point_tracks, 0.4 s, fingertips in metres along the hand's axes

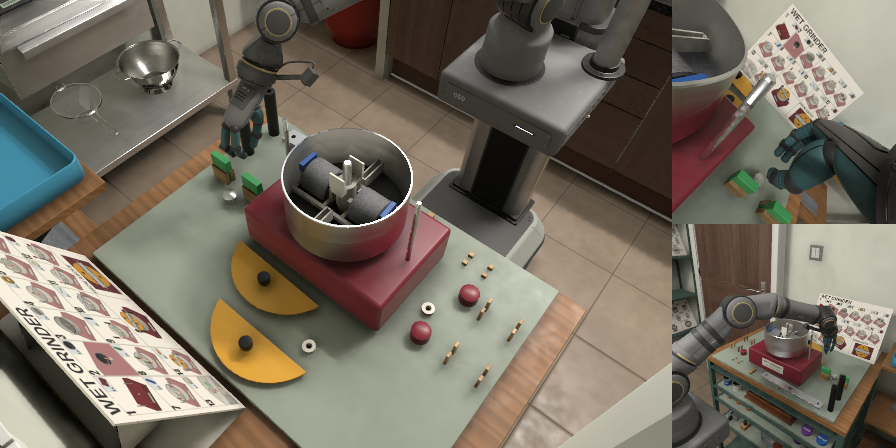R -152 -132 921, 0 59 81, -66 61 -44, 17, tips 13 27 103, 19 55 105, 5 57 104. Base. Camera 828, 0 -59 -81
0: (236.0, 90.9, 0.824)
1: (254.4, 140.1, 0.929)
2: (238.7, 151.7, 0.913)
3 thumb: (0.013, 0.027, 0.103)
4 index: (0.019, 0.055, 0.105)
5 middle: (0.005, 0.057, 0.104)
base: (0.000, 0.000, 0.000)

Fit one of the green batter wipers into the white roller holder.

0: (238.3, 121.4, 0.880)
1: (256.6, 163.5, 0.987)
2: (238.8, 177.1, 0.968)
3 thumb: (0.013, 0.021, 0.104)
4 index: (0.020, 0.058, 0.105)
5 middle: (0.005, 0.058, 0.105)
